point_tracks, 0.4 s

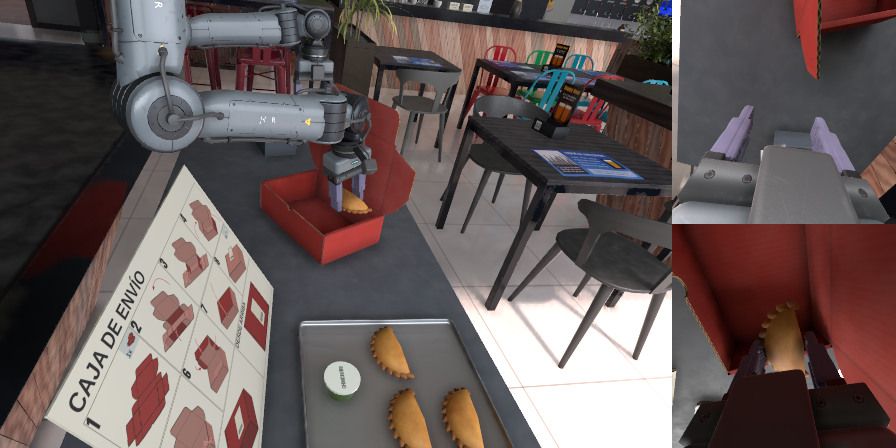R 25 -56 901, 2 77 64, 79 -40 47, 51. L -66 -330 1120, -7 86 50, -94 10 -32, 74. Base. Camera 566, 12 -83 -55
0: (346.3, 151.0, 0.824)
1: (333.6, 204.2, 0.884)
2: (358.2, 192.4, 0.917)
10: (313.4, 59.5, 1.060)
11: (295.0, 105.4, 1.105)
12: (327.2, 105.1, 1.135)
base: (0.000, 0.000, 0.000)

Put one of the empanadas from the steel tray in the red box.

0: (318.9, 134.3, 0.908)
1: (309.3, 183.7, 0.969)
2: (331.9, 173.8, 1.001)
10: (313.5, 59.4, 1.061)
11: (295.2, 105.3, 1.105)
12: (327.4, 105.0, 1.135)
